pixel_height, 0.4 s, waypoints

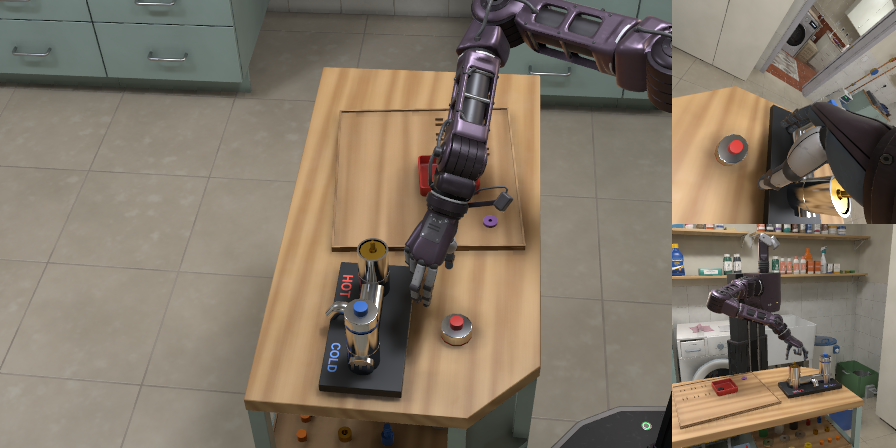R 88 1208 1044, 0 100 0, -55 0 -83, 72, tips 13 -3 105, 20 81 106, 5 82 105, -9 34 55, -18 33 50. Base. Camera 1319, -4 72 70, 100 6 0

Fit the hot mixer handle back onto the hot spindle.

R456313052500499500501t500500500i500500500r500500500l500500500 B500500500
